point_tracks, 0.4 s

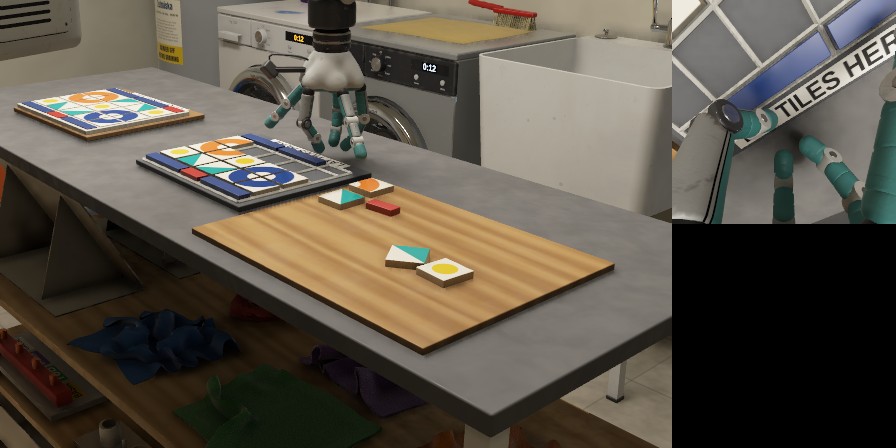R -9 -133 1455, -1 93 36, 76 -23 61, 29, tips 0 -22 146, 113 -37 129, 13 18 146, -14 18 147, -113 -36 129. Base. Camera 436, 1 -93 -36
0: (330.5, 66.9, 1.412)
1: (318.0, 143.4, 1.440)
2: (341.1, 138.2, 1.470)
3: (0.000, -0.022, 0.146)
4: (0.113, -0.037, 0.129)
5: (0.013, 0.018, 0.146)
6: (-0.014, 0.018, 0.147)
7: (-0.113, -0.036, 0.129)
base: (0.000, 0.000, 0.000)

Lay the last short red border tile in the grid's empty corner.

0: (327.3, 68.0, 1.408)
1: (314.7, 144.7, 1.437)
2: (338.1, 139.4, 1.467)
3: (0.000, -0.023, 0.146)
6: (-0.013, 0.018, 0.147)
